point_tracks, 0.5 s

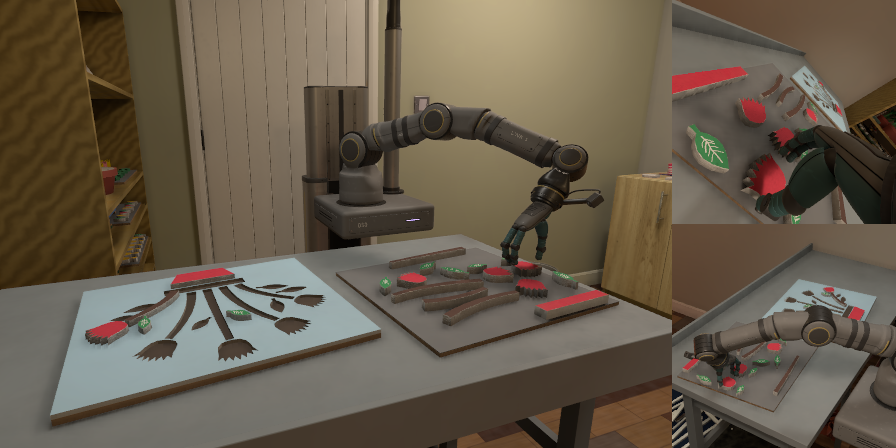R 397 69 876, 2 97 24, -94 10 -33, 55, tips 12 6 104, 18 73 105, 3 74 105. Base. Camera 329, -2 -97 -24
0: (530.5, 199.6, 0.847)
1: (539.1, 253.9, 0.888)
2: (510.7, 258.5, 0.864)
3: (0.012, 0.006, 0.104)
4: (0.018, 0.073, 0.105)
5: (0.003, 0.074, 0.105)
base: (0.000, 0.000, 0.000)

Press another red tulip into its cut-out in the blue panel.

0: (529.6, 208.3, 0.851)
1: (536.3, 262.3, 0.891)
2: (512.0, 266.3, 0.870)
3: (0.012, 0.012, 0.104)
4: (0.018, 0.067, 0.105)
5: (0.003, 0.069, 0.105)
